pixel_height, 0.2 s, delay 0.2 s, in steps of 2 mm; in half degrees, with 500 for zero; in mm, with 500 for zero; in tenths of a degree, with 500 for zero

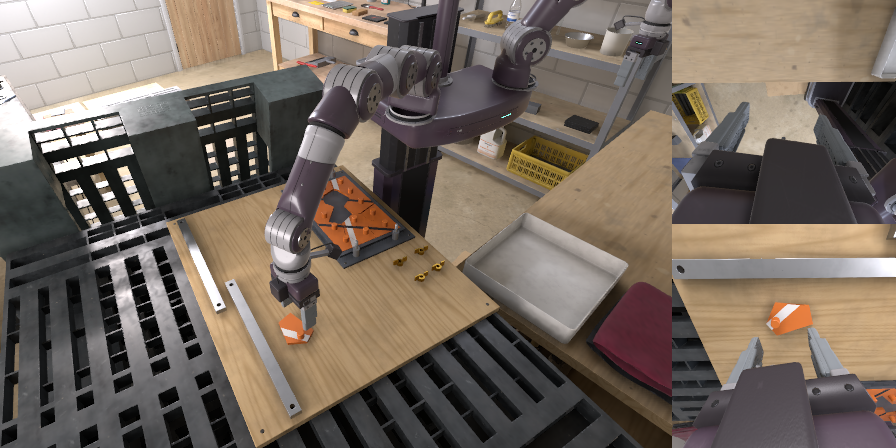R -88 680 518, 0 100 1, -65 -1 76, 66. L 872 465 1195, 0 100 0, -87 0 -50, 94. Base. Camera 1672, -1 65 76, 100 1 0

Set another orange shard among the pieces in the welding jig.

R297316496499500500500 L630077604 B500500500
